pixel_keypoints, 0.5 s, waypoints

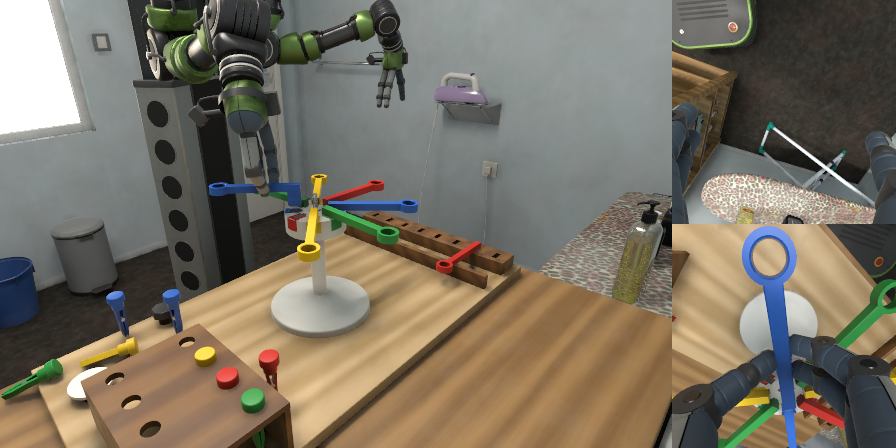R -109 -61 654, 14 88 46, 1 -47 88, 6, tips 0 -12 144, 12 10 146, -12 11 146. L 175 -382 1313, 3 91 40, 51 -36 78, 126, tips 0 75 145, 12 -74 147, -12 -74 147. Base. Camera 449, -3 -91 -41

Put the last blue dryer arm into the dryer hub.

R410333506427453511429445503t500517492i500485494m500483492 L557250500565308500546318500 B500500500
